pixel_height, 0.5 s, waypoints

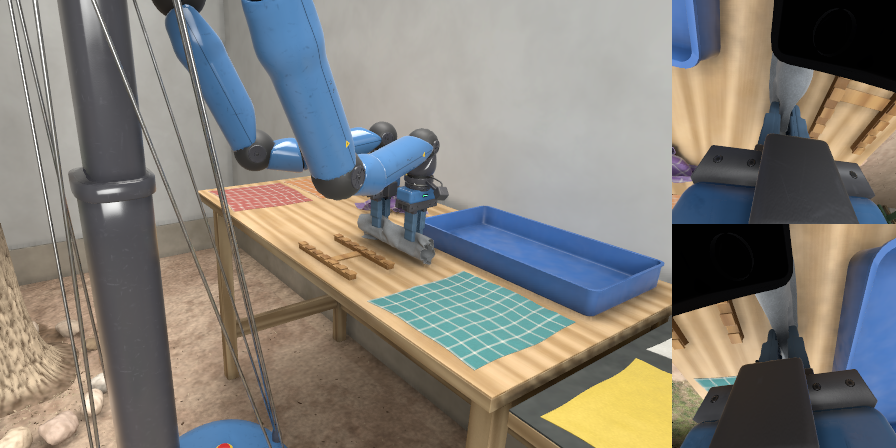R 197 415 1137, -2 100 3, 79 0 61, 15. L 123 415 1234, 2 100 -2, -80 0 -61, 15. Base. Camera 478, 0 32 95, 100 -1 0

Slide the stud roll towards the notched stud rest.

R416235057499501500490 L383222058500500501491 B500500500
